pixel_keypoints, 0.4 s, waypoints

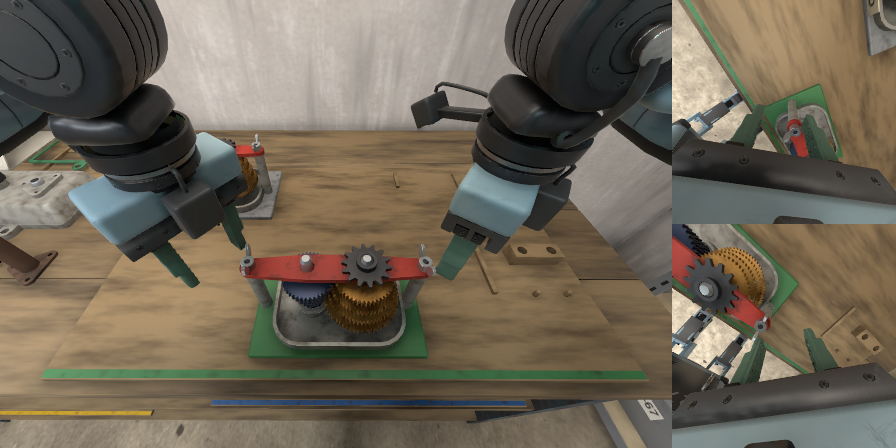R 141 29 293, 0 66 75, 60 -60 53, 53. L -139 36 288, -1 67 74, 61 -59 53, 53. Base. Head 0 49. Camera 395, 0 -66 -75

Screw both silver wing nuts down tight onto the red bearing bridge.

R644418481586586476610515492 L360410531427507528374574520
